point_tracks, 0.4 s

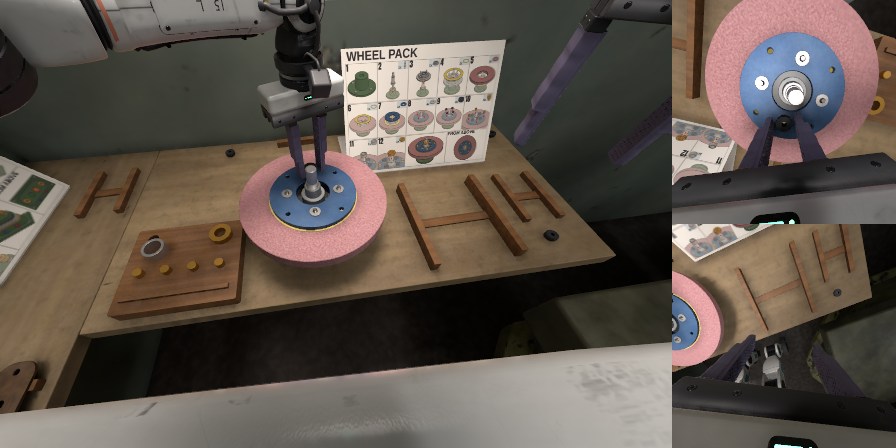R 290 -101 296, 0 59 81, 93 29 -21, 96. L -53 -118 499, 0 60 80, -85 42 -32, 35. Base. Head -5 54. Camera 482, 0 -59 -81
0: (686.2, 15.3, 0.198)
1: (519.1, 130.8, 0.308)
2: (627.0, 151.5, 0.283)
10: (303.5, 109.5, 0.403)
11: (297.5, 170.7, 0.490)
12: (321.1, 161.5, 0.507)
base: (0.000, 0.000, 0.000)
head: (-0.095, 0.943)

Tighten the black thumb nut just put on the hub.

0: (685.9, 15.5, 0.199)
1: (519.0, 130.9, 0.308)
2: (626.9, 151.6, 0.283)
10: (302.7, 109.6, 0.402)
11: (307.5, 175.0, 0.482)
12: (311.1, 157.5, 0.514)
head: (-0.096, 0.943)
